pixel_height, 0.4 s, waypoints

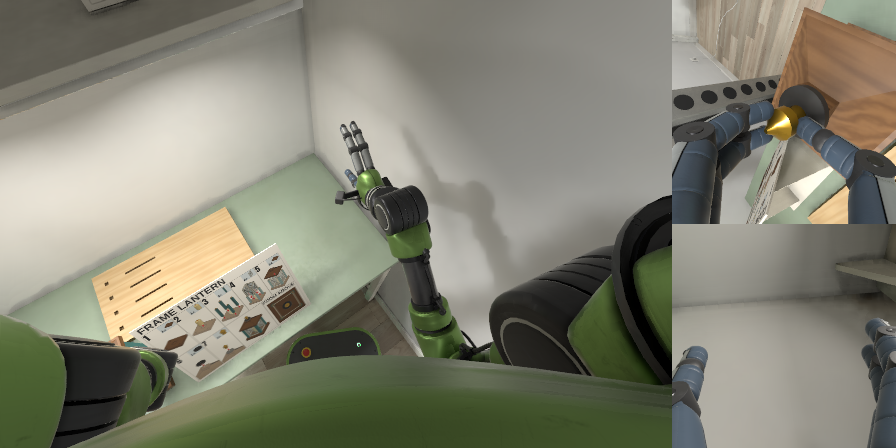R 33 532 445, -38 8 92, -3 -100 7, 126, tips 0 -75 146, 12 74 147, -12 74 147. L -623 742 -44, 51 76 -39, -61 65 46, 17, tips 0 18 145, 12 -17 146, -12 -16 146. Base. Head -8 64. Camera 1017, 0 90 44, 100 0 0

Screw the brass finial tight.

R349153485500500500500t500500500i500500500m500500500 L066380274501598500485t500474487i500521491m500520491 B500500500 E500499
